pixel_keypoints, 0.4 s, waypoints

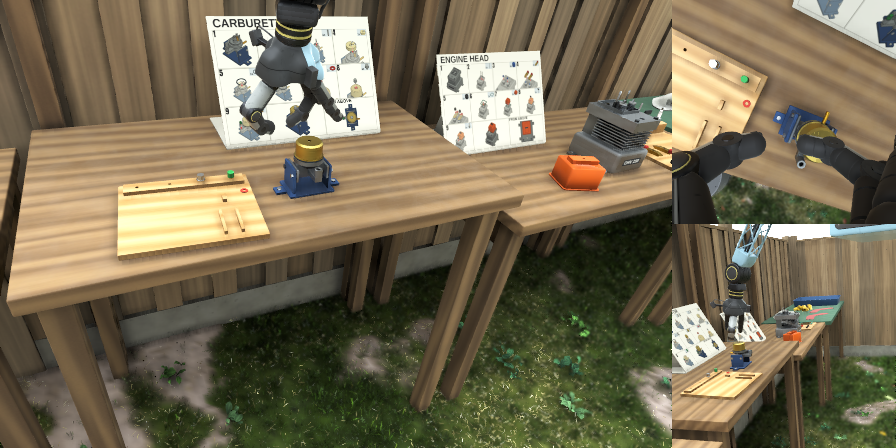R -105 -186 869, -19 68 71, 72 -39 57, 32, tips 0 -31 156, 30 125 157, 0 24 160, -30 121 161. Camera 503, 9 -81 -58

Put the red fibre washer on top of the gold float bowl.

R413291510409388494418376495t500508502i500500500m500494500r500504496
